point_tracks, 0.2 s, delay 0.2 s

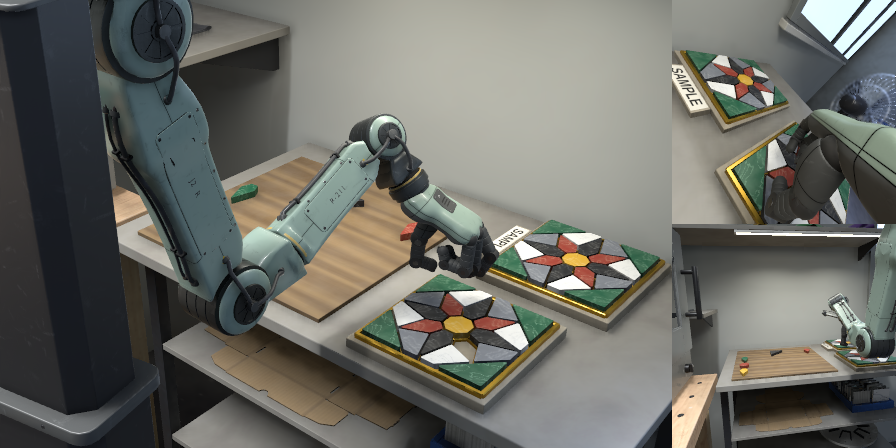R 185 84 1443, 0 88 47, 95 15 -27, 27, tips 22 24 129, 22 88 130, 8 53 89, -13 48 80. Base. Camera 821, 1 -88 -47
0: (454.0, 208.8, 1.386)
1: (435.0, 272.1, 1.449)
2: (463.4, 276.9, 1.436)
3: (0.022, 0.024, 0.129)
4: (0.022, 0.088, 0.130)
5: (0.008, 0.053, 0.089)
6: (-0.013, 0.048, 0.080)
base: (0.000, 0.000, 0.000)

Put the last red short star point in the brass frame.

0: (440.3, 180.4, 1.467)
1: (422.5, 241.4, 1.530)
2: (449.1, 246.2, 1.516)
6: (-0.013, 0.048, 0.079)
